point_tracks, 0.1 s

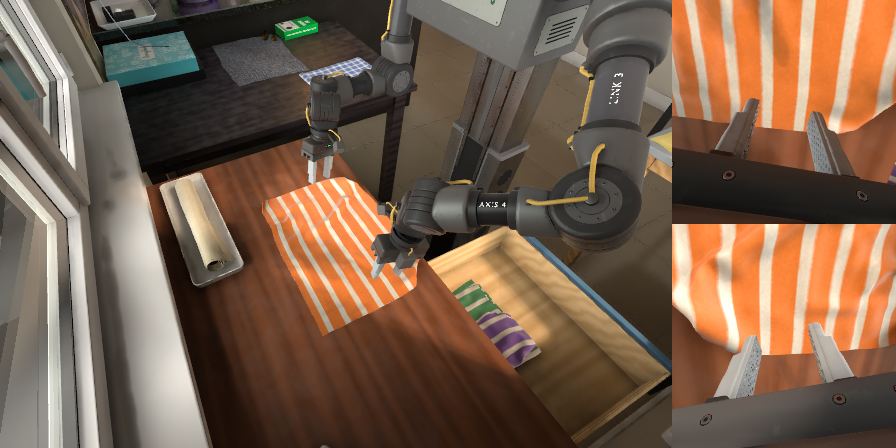R -48 -140 1097, -10 79 60, -71 36 -60, 47. L 119 112 880, -20 65 74, 94 -8 33, 48. Camera 1606, -1 -65 -76
0: (321.8, 137.0, 1.025)
1: (326.9, 171.9, 1.117)
2: (310.0, 178.5, 1.077)
10: (402.8, 239.2, 0.791)
11: (398.3, 268.8, 0.891)
12: (372.4, 272.2, 0.868)

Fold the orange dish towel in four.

0: (320.0, 137.2, 1.025)
1: (326.5, 171.9, 1.117)
2: (308.4, 178.9, 1.076)
10: (400.8, 239.9, 0.790)
11: (397.4, 269.0, 0.890)
12: (371.5, 273.2, 0.868)
